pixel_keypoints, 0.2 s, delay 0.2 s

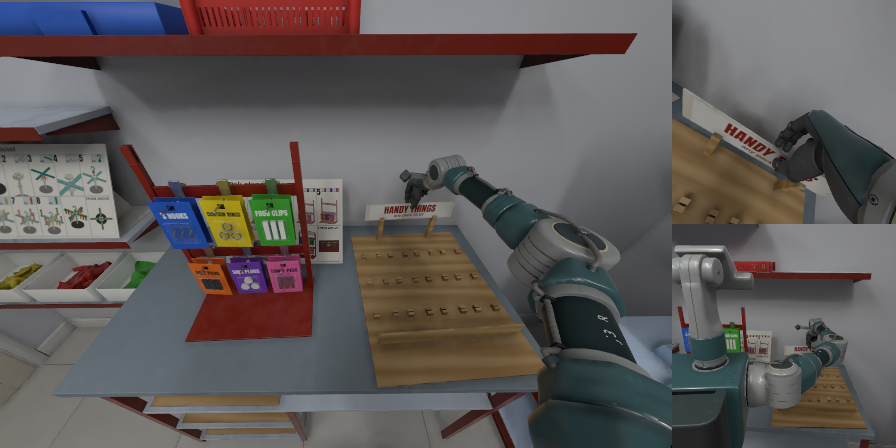R 270 -74 805, 0 72 69, -7 -69 72, 16, tips 15 32 125, 24 62 126, 6 62 126, -10 40 66, -21 39 60. Base. Camera 626, 0 -78 -63

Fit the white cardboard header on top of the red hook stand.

R582426503574472508572466498t500506500i500494500m500494500r500500499l500499500 B500500500
